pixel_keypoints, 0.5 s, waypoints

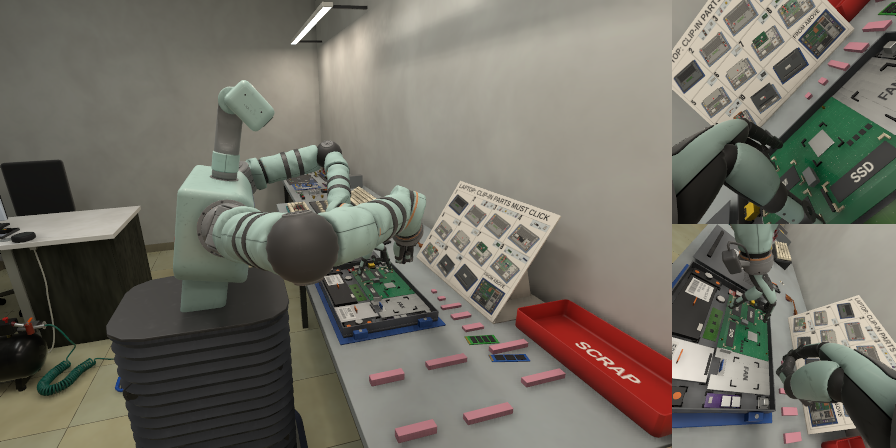R 156 107 830, 3 95 32, 36 -31 88, 0, tips 28 66 80, 24 92 102, 5 34 53. L 118 134 1075, 6 95 32, -96 15 -26, 59, tips 13 11 103, 13 -86 105, 6 -36 62. Base. Camera 534, -3 -95 -32

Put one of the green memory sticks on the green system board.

R568494501566571500568566500t500500500i500500500m500499501 L534493594527548595542545587t500486495i500518486m500500501 B500500500
